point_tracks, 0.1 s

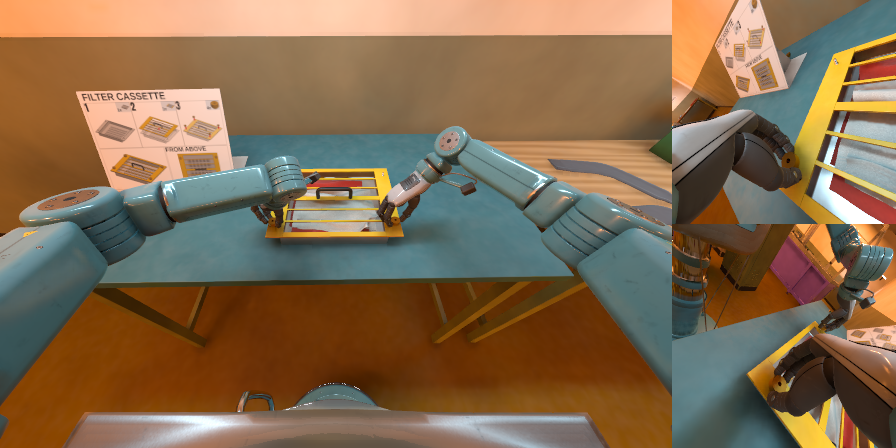R 163 -12 613, 0 65 76, -97 19 -16, 23, tips 15 28 124, 24 65 125, 6 65 125. L -175 -9 611, 0 64 77, 85 40 -34, 23, tips 15 -27 125, 24 -64 126, 6 -65 126. Base. Head 0 50. Camera 521, 0 -64 -77
0: (405.2, 184.4, 0.521)
1: (401.7, 217.1, 0.616)
2: (387.3, 220.0, 0.609)
3: (0.015, 0.028, 0.124)
4: (0.024, 0.065, 0.125)
5: (0.006, 0.065, 0.125)
10: (259.6, 185.9, 0.519)
11: (277.0, 222.8, 0.604)
12: (265.2, 216.6, 0.619)
13: (0.015, -0.027, 0.125)
14: (0.024, -0.064, 0.126)
15: (0.006, -0.065, 0.126)
base: (0.000, 0.000, 0.000)
head: (0.000, 0.871)

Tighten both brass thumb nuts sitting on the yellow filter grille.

0: (405.1, 184.4, 0.522)
1: (400.6, 217.3, 0.616)
2: (388.4, 219.7, 0.610)
3: (0.015, 0.030, 0.124)
4: (0.024, 0.061, 0.125)
5: (0.006, 0.061, 0.125)
10: (259.4, 185.6, 0.520)
11: (276.3, 222.3, 0.605)
12: (265.7, 216.7, 0.618)
13: (0.015, -0.026, 0.125)
14: (0.024, -0.058, 0.126)
15: (0.006, -0.059, 0.126)
head: (-0.002, 0.872)
